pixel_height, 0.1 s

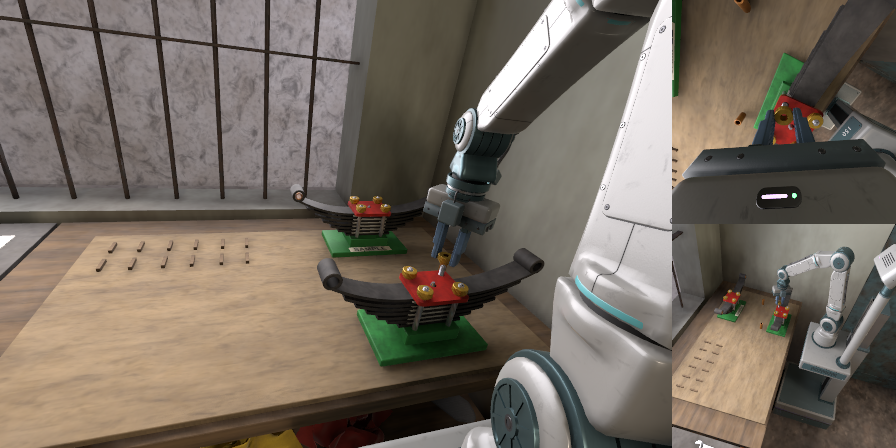R 239 291 512, 0 100 0, 71 0 -71, 26. Base. Camera 462, 5 44 90, 99 -11 0

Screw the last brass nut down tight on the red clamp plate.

R444258164500500500492
